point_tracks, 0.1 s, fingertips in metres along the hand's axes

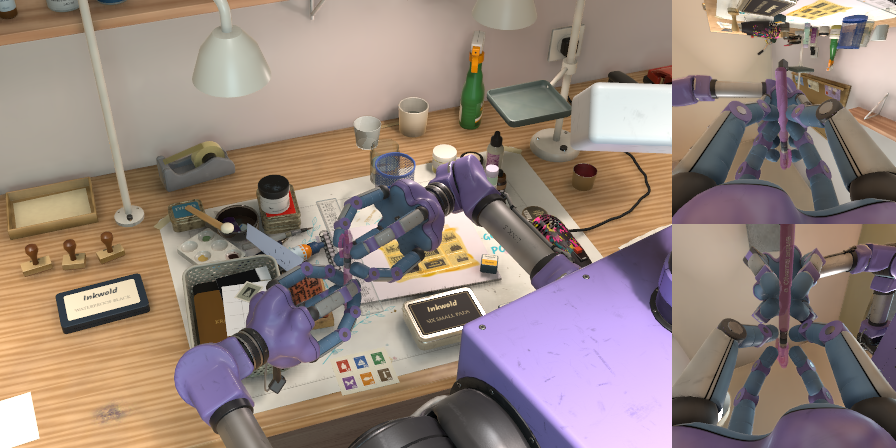R 24 45 1364, -72 42 -56, 50 -26 -83, 27, tips 0 -24 178, 22 0 178, 1 23 178, -24 -1 178. L 13 100 1392, 71 -41 57, -51 26 82, 14, tips 0 16 177, 18 -3 178, 3 -17 176, -14 3 176. Camera 1946, -1 -76 -65
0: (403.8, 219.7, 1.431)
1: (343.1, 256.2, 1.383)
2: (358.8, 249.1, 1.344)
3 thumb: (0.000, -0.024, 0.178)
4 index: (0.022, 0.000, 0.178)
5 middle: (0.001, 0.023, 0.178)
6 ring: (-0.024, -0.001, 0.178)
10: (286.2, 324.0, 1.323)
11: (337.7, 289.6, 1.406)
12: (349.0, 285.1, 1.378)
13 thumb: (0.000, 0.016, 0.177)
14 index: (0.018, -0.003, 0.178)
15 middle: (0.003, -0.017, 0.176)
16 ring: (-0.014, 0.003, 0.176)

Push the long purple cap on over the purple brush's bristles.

0: (403.7, 219.8, 1.431)
1: (340.9, 257.2, 1.389)
2: (361.0, 248.0, 1.339)
3 thumb: (0.000, -0.030, 0.178)
4 index: (0.030, 0.000, 0.179)
5 middle: (0.000, 0.030, 0.178)
6 ring: (-0.030, 0.000, 0.179)
10: (286.1, 323.9, 1.323)
11: (340.0, 288.5, 1.400)
12: (346.6, 285.9, 1.384)
13 thumb: (0.000, -0.001, 0.167)
14 index: (-0.010, 0.002, 0.160)
15 middle: (-0.001, 0.006, 0.162)
16 ring: (0.007, -0.001, 0.162)
